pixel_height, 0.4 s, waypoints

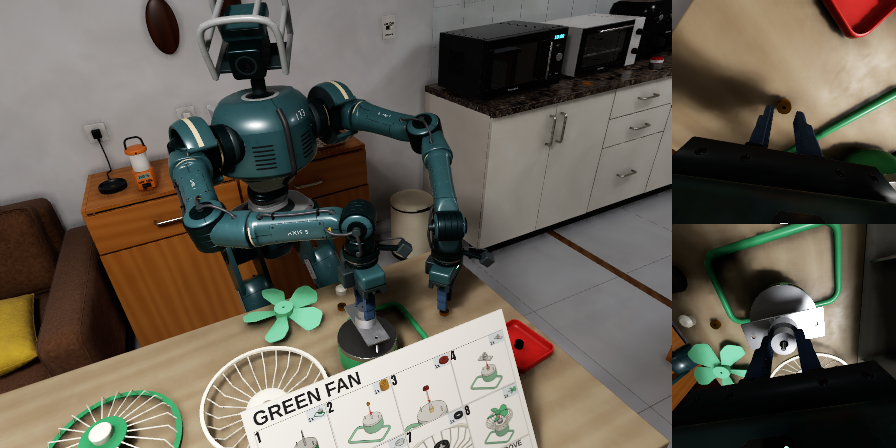R 6 610 668, 0 100 0, 37 0 -93, 31. L 198 713 789, 0 100 1, -49 0 -87, 29. Base. Camera 759, -4 52 85, 100 9 0

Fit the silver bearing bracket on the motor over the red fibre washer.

R364310140500500500469 L444299046 B500500500
